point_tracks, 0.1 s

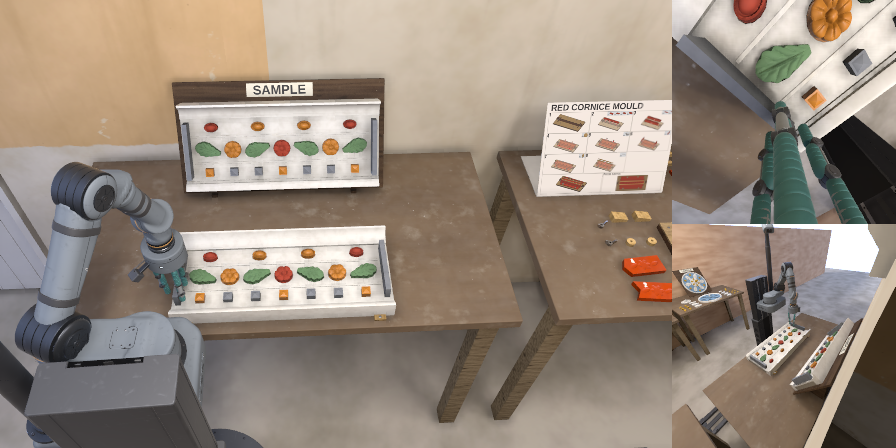R -421 173 1472, -2 65 76, 100 -3 5, 40. Base. Camera 1314, 2 -64 -76
0: (167.4, 261.4, 1.381)
1: (165.3, 288.5, 1.471)
2: (188.3, 287.7, 1.474)
base: (0.000, 0.000, 0.000)

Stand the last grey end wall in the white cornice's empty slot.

0: (164.5, 254.1, 1.358)
1: (155.5, 282.4, 1.446)
2: (192.8, 281.2, 1.452)
